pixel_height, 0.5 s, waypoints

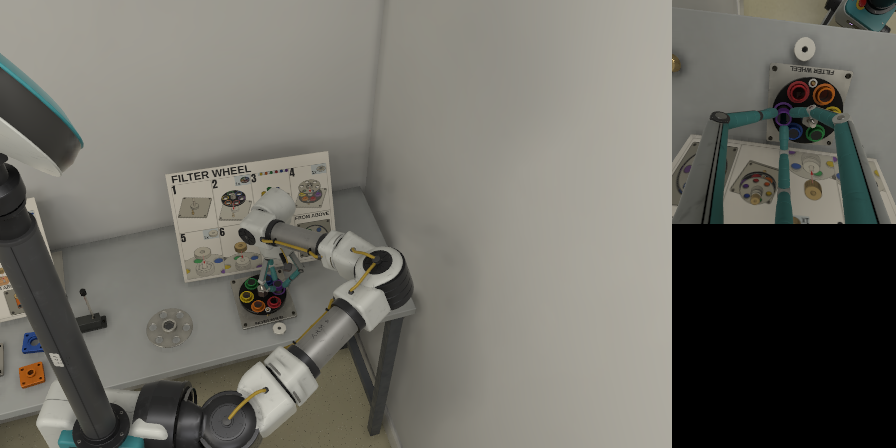R -96 1477 1039, 0 100 0, -99 0 12, 21, tips 0 -17 199, 14 8 199, -15 9 199. Base. Camera 1531, 3 76 64, 100 -4 0

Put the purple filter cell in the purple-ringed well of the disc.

R277285045500500500485t500507498i489494496m510495497 B500500500
